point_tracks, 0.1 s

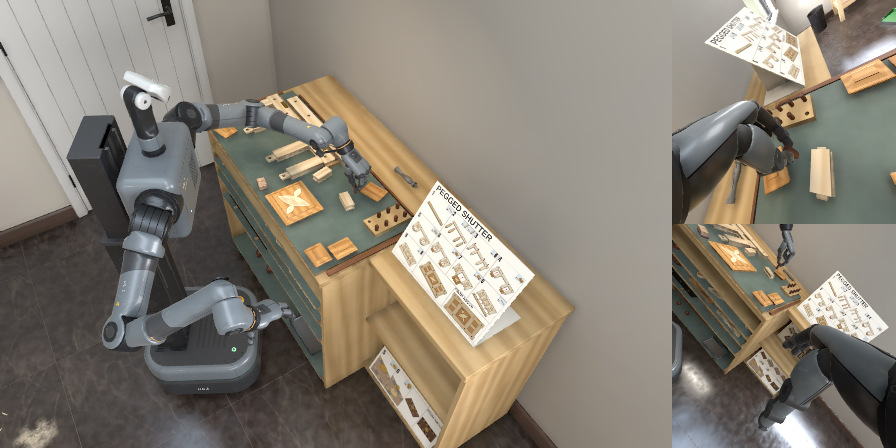R -185 276 1458, 1 65 76, 67 -57 48, 96, tips 17 -13 122, 29 106 123, 6 107 125, -18 107 121. L 71 -134 1900, 1 65 76, -81 -44 39, 0, tips 16 -37 123, 24 -57 124, 6 -44 64, -13 -42 58. Base. Camera 2294, 0 -65 -76
0: (261.2, 301.3, 1.367)
1: (250.3, 339.9, 1.430)
2: (281.7, 311.6, 1.486)
3: (0.017, -0.013, 0.122)
4: (0.029, 0.106, 0.123)
5: (0.006, 0.107, 0.125)
6: (-0.018, 0.107, 0.121)
10: (355.8, 159.6, 1.809)
11: (352.9, 183.6, 1.904)
12: (357.6, 186.0, 1.896)
13: (0.016, -0.037, 0.123)
14: (0.024, -0.057, 0.124)
15: (0.006, -0.044, 0.064)
16: (-0.013, -0.042, 0.058)
base: (0.000, 0.000, 0.000)

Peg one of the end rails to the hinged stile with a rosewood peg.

0: (261.2, 301.5, 1.367)
1: (250.2, 340.2, 1.430)
2: (281.7, 311.8, 1.486)
4: (0.029, 0.106, 0.124)
10: (349.0, 150.0, 1.841)
11: (346.2, 174.1, 1.936)
12: (350.7, 176.4, 1.928)
13: (0.019, -0.049, 0.119)
14: (0.023, -0.046, 0.120)
15: (0.006, -0.045, 0.063)
16: (-0.013, -0.041, 0.058)
